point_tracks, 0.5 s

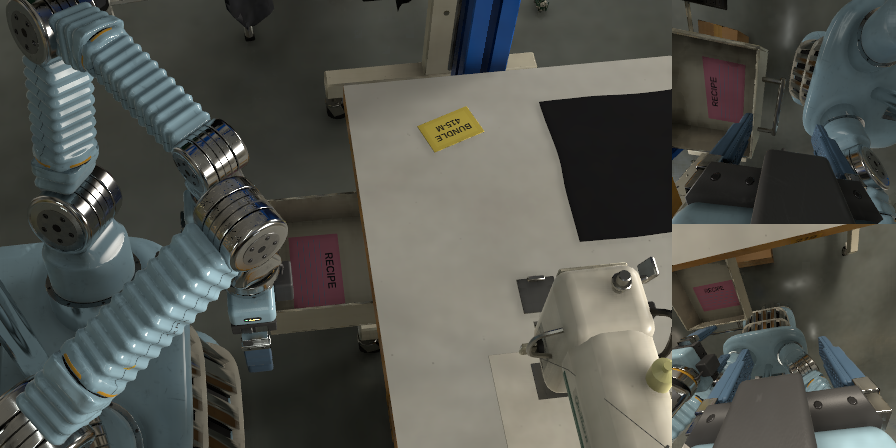R -93 116 1152, 0 52 85, 11 85 -52, 94. L -151 33 1391, 1 52 85, -99 10 -5, 85. Camera 1964, -1 -52 -85
0: (247.8, 272.9, 1.049)
1: (252.6, 278.8, 1.181)
2: (259.4, 366.4, 1.123)
10: (218.8, 200.4, 1.289)
11: (191.3, 249.7, 1.389)
12: (265.0, 242.6, 1.394)

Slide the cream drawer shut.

0: (247.6, 272.7, 1.050)
1: (252.6, 278.7, 1.182)
2: (259.4, 366.2, 1.123)
10: (179.2, 223.1, 1.328)
11: (154.5, 269.3, 1.427)
12: (226.3, 262.6, 1.433)
